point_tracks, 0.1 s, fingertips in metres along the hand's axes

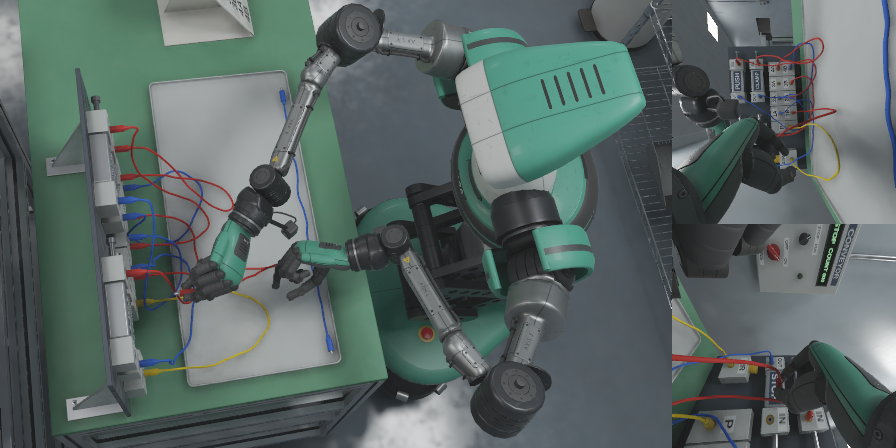R -245 111 1428, -85 47 23, 23 74 -63, 0, tips 14 36 124, 16 58 126, 7 45 63, -11 43 56, -22 42 51. L -92 117 1545, -61 75 25, 79 60 11, 8, tips 15 -30 124, 15 -63 126, 6 -44 74, -10 -40 66, -21 -39 59. Base. Camera 1592, 13 -36 -93
0: (248.1, 256.5, 1.399)
1: (188.2, 284.7, 1.434)
2: (189.7, 294.1, 1.421)
3 thumb: (0.014, 0.036, 0.124)
4 index: (0.016, 0.058, 0.126)
5 middle: (0.007, 0.045, 0.063)
6 ring: (-0.011, 0.043, 0.056)
7 little: (-0.022, 0.042, 0.051)
10: (324.1, 237.6, 1.516)
11: (290.3, 291.8, 1.547)
12: (278.0, 282.6, 1.543)
13 thumb: (0.015, -0.030, 0.124)
14 index: (0.015, -0.063, 0.126)
15 middle: (0.006, -0.044, 0.074)
16 ring: (-0.010, -0.040, 0.066)
17 little: (-0.021, -0.039, 0.059)
base: (0.000, 0.000, 0.000)

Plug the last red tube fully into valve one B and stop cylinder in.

0: (232.4, 252.6, 1.400)
1: (172.8, 281.1, 1.434)
2: (174.2, 290.4, 1.421)
3 thumb: (0.016, 0.048, 0.120)
4 index: (0.018, 0.046, 0.122)
10: (328.4, 241.2, 1.516)
11: (304.3, 300.7, 1.545)
12: (290.5, 293.8, 1.541)
15 middle: (0.006, -0.044, 0.073)
